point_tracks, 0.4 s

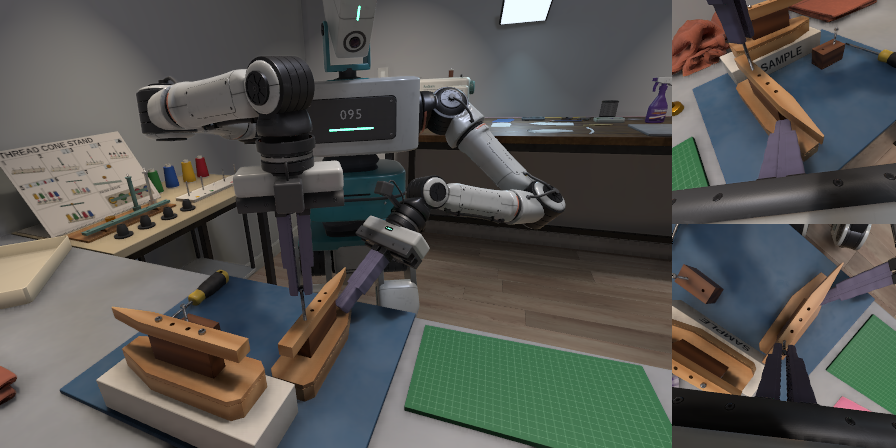R -49 84 504, 5 92 38, 100 -8 5, 8. L 15 138 626, -61 76 -22, -60 -27 75, 0. Camera 422, -6 -92 -38
0: (291.2, 201.7, 0.458)
1: (289.8, 283.8, 0.503)
2: (309.7, 282.1, 0.504)
10: (383.6, 248.7, 0.652)
11: (339.9, 300.0, 0.634)
12: (347.0, 305.0, 0.619)

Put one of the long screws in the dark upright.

0: (292.1, 210.6, 0.461)
1: (293.3, 291.0, 0.507)
2: (307.6, 289.8, 0.508)
10: (383.8, 254.4, 0.656)
11: (341.6, 306.6, 0.640)
12: (348.7, 311.7, 0.625)
